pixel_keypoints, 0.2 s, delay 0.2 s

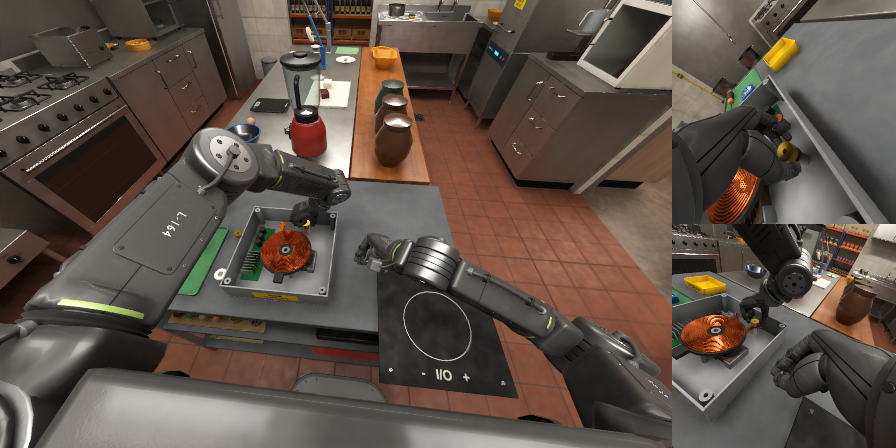R 58 85 535, -44 57 69, -6 -79 61, 0, tips 13 36 102, 20 42 105, 4 41 105, -8 35 51, -18 34 46. L -96 -3 722, 0 62 78, 99 8 -7, 28, tips 13 -18 104, 20 -60 105, 4 -59 105, -9 -36 47, -19 -35 43. Base. Head 6 51. Camera 624, 0 -62 -78

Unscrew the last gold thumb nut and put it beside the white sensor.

R553511500523557500522546500t501501499i500498499m500500499r500500500l500500500 L465457494478498492461494496t500504500i500497500m501494500r500501507l501502505 B500500500
